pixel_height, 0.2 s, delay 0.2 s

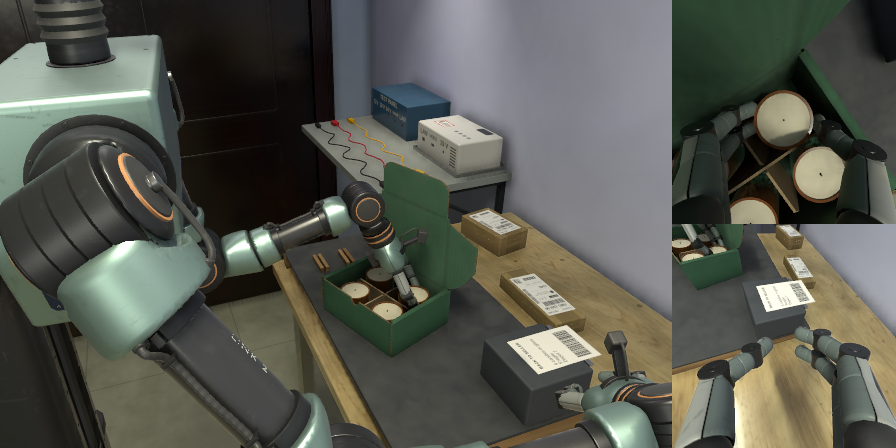R 331 559 556, 10 59 80, 99 -17 0, 24, tips 0 -21 145, 12 20 146, -12 20 147. L 135 662 927, 42 91 2, 3 0 -100, 56, tips 0 37 145, 12 -36 147, -12 -36 147. Base. Camera 772, -1 47 88, 100 3 0

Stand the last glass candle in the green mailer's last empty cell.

R592388213500500500501t500500500i500500500m500500500 L411294111500500500504t500502500i500499500m500498500 B500500500
